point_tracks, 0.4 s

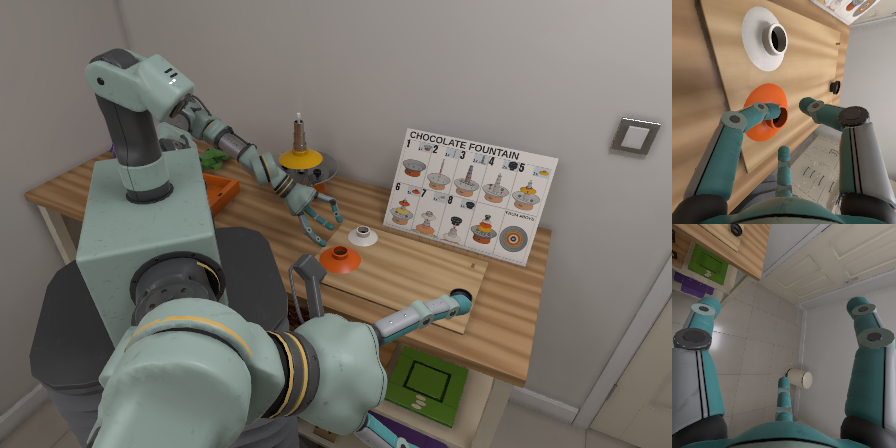R 71 142 438, 69 20 70, 70 8 -71, 142, tips 0 -82 147, 71 41 147, -71 41 147. L -14 5 1228, 74 63 22, 67 -68 -30, 55, tips 0 28 147, 12 -7 147, -56 -33 147. Camera 820, 0 -81 -59
0: (320.5, 370.6, 0.355)
1: (348.2, 344.7, 0.496)
2: (484.5, 396.4, 0.380)
3: (0.000, -0.082, 0.147)
4: (0.071, 0.041, 0.147)
5: (-0.071, 0.041, 0.147)
10: (296.9, 196.7, 1.202)
11: (339.2, 215.4, 1.217)
12: (321.0, 233.9, 1.240)
13: (0.000, 0.028, 0.147)
14: (0.012, -0.007, 0.147)
15: (-0.056, -0.033, 0.147)

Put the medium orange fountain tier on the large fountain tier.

0: (321.0, 370.5, 0.355)
1: (348.6, 344.8, 0.496)
2: (484.9, 396.3, 0.380)
10: (306.1, 213.0, 1.205)
11: (348.1, 231.6, 1.220)
12: (329.9, 249.6, 1.243)
13: (0.000, 0.029, 0.147)
